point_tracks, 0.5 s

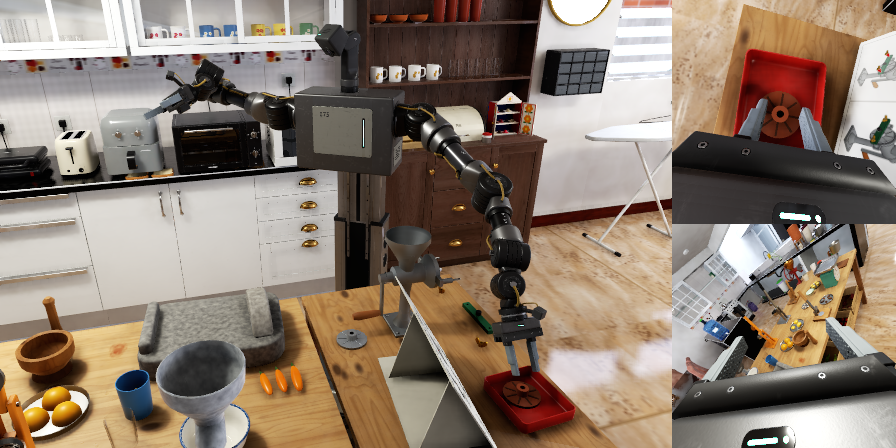R -581 -368 1612, -54 53 -65, -70 15 70, 110. L 471 360 1241, 15 97 -17, -97 11 -23, 46. Base. Camera 926, -1 -91 -41
0: (182.5, 95.7, 1.690)
1: (164.1, 102.7, 1.566)
2: (146.1, 115.2, 1.657)
10: (513.9, 319.1, 1.262)
11: (512.6, 370.0, 1.234)
12: (535.9, 365.3, 1.249)
base: (0.000, 0.000, 0.000)

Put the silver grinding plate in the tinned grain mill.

0: (182.6, 95.5, 1.690)
1: (164.3, 102.6, 1.566)
2: (146.3, 115.0, 1.657)
10: (504.9, 303.5, 1.262)
11: (501.8, 353.8, 1.238)
12: (525.8, 349.8, 1.250)
